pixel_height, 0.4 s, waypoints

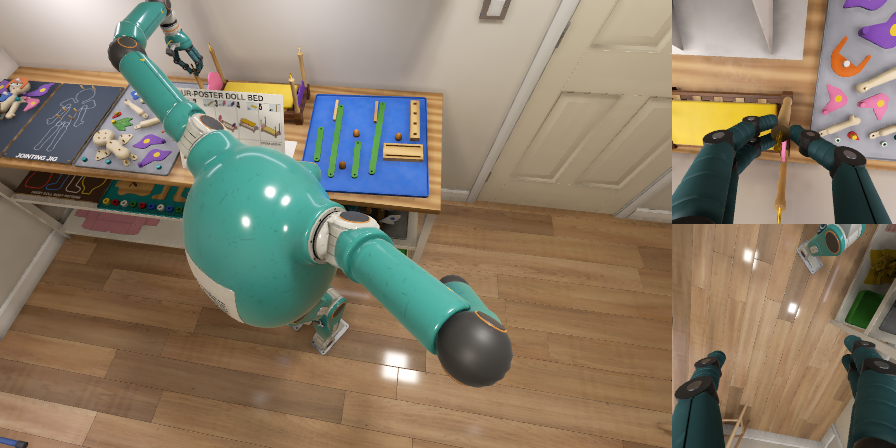R 213 959 253, 0 100 1, -18 -1 98, 126, tips 0 -75 146, 12 74 147, -12 74 147. L -581 787 1153, 6 100 -1, -98 6 17, 10, tips 0 13 144, 12 -15 146, -12 -14 146. Base. Camera 1024, -5 86 51, 100 5 0

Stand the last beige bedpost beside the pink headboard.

R431318064500498500500i500500500m500500500 L193069234499500498490t500483492i500512496m500517492 B500500500
